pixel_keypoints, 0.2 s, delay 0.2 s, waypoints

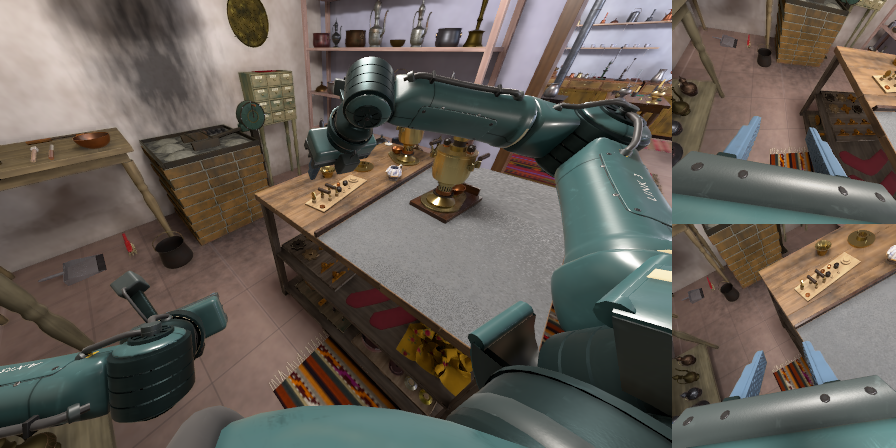R -21 -114 474, -30 23 93, 89 -27 36, 51. L -259 153 403, -41 7 91, 85 -33 41, 63. Base. Head -27 38. Camera 551, 0 -79 -62

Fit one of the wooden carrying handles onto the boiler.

R507370502474424503504415502 L341663502381609501330644501 B559527429 E500500
